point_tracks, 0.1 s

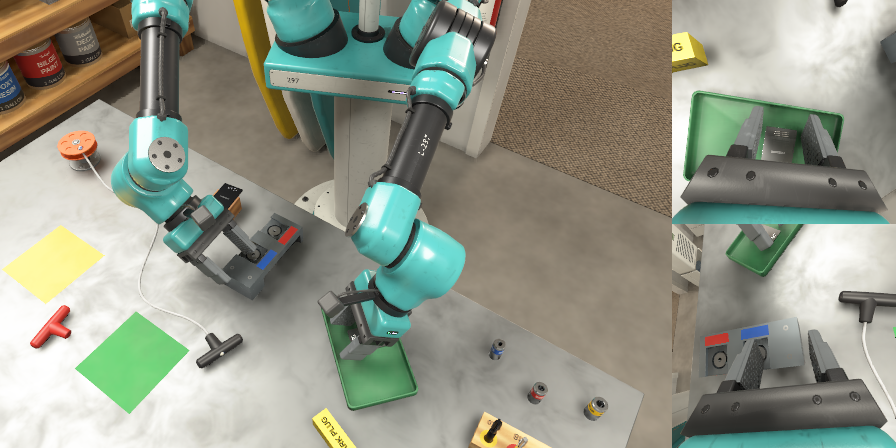R -165 60 876, 66 70 28, -53 70 -48, 56. L 20 168 821, -52 64 56, -25 -75 62, 49. Camera 765, 0 -64 -77
0: (176.7, 207.8, 0.842)
1: (246.7, 243.3, 0.894)
2: (217.2, 278.2, 0.858)
10: (394.6, 288.6, 0.753)
11: (342.4, 315.0, 0.842)
12: (354.5, 354.9, 0.800)

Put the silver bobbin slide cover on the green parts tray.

0: (166.8, 198.4, 0.836)
1: (237.8, 234.7, 0.888)
2: (207.7, 269.4, 0.852)
10: (399.0, 278.7, 0.735)
11: (345.8, 306.7, 0.825)
12: (358.4, 347.0, 0.782)
